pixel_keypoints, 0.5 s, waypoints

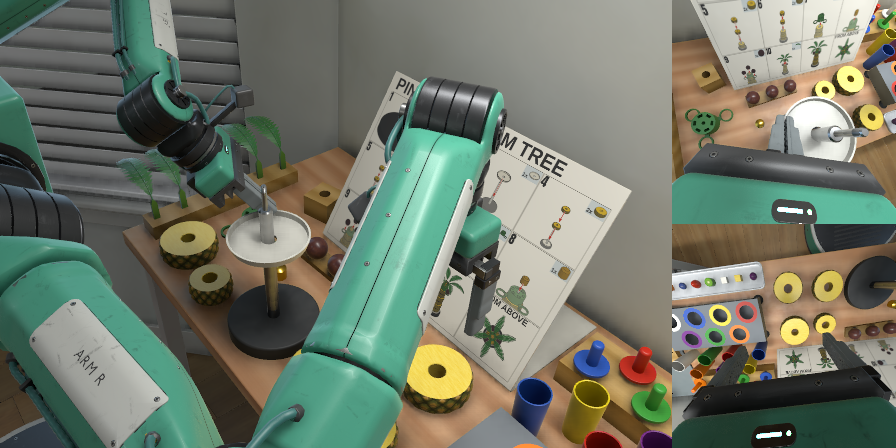R 104 74 694, -1 79 61, -65 -47 60, 110. L -100 -25 913, 60 55 57, 18 60 -78, 2. Camera 727, 0 -79 -61

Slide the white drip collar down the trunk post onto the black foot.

R606466500640649500552554500 L378480567434552564433542559
